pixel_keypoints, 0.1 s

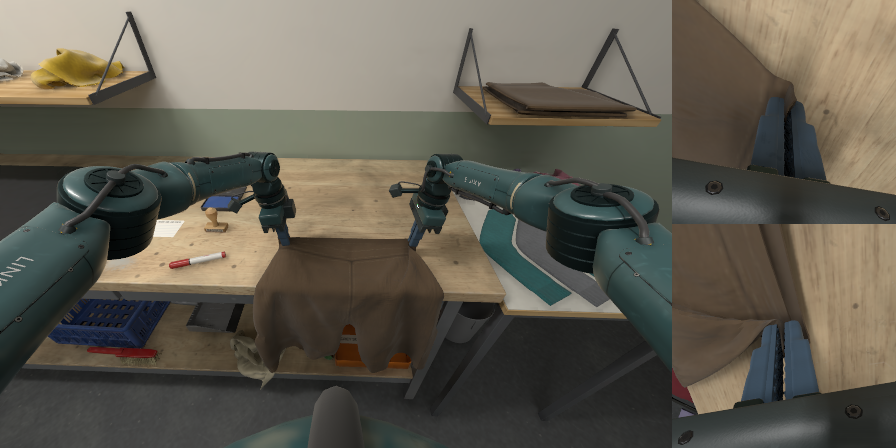R 202 42 711, -14 76 63, -2 -64 77, 4. L -130 40 705, 13 76 63, 0 -64 77, 3. Base. Head 0 40. Camera 1197, 0 -77 -64

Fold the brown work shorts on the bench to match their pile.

R592466501578528497575516505 L435465502448518498448524506 B551500502
